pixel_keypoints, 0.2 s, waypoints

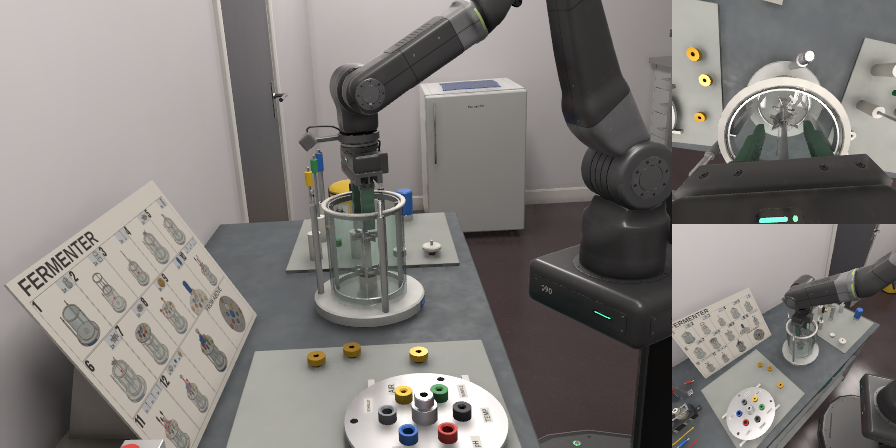R 49 -12 1087, 8 94 33, -20 -31 93, 54. Base. Camera 512, -8 -94 -32

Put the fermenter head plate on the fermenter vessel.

R521358490531469490521452490 B500500500
